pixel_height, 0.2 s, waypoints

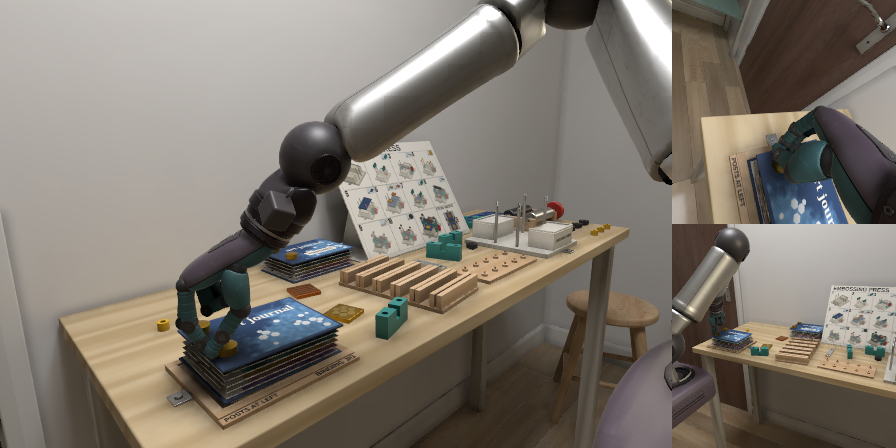R -138 231 442, -1 100 0, -100 -1 1, 0, tips 26 52 117, 21 53 123, 7 55 123, -10 43 56, -22 42 51. Base. Camera 298, -1 21 98, 100 3 0

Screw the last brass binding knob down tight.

R223347063501502499500t494517490i499484492m498485492r500500500l500500500 B500500500
